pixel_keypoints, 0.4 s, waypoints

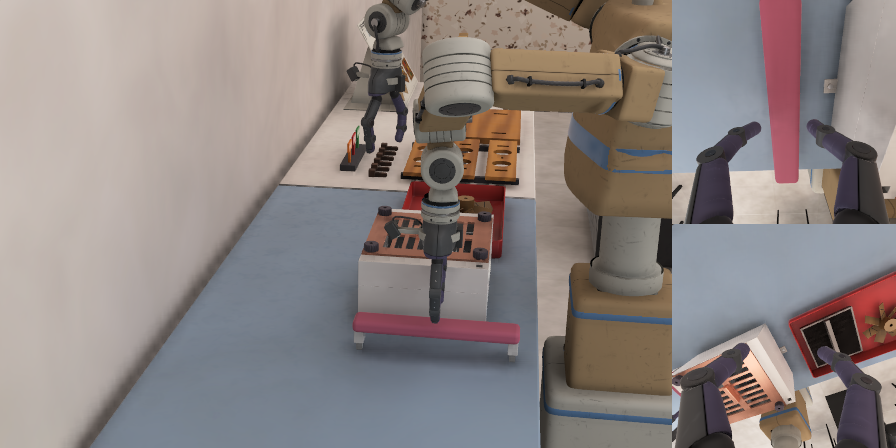R 96 -165 2063, 0 94 34, 60 -27 75, 80, tips 0 -49 146, 0 48 146. L 163 130 1688, 0 94 34, 17 -34 93, 54, tips 0 35 146, 0 -35 147. Base. Camera 1576, 0 -94 -35

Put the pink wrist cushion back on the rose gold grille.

R549284500532383499563366501t500500500i500500501 L600544508600631509595662506t500500500i500500500 B500500500
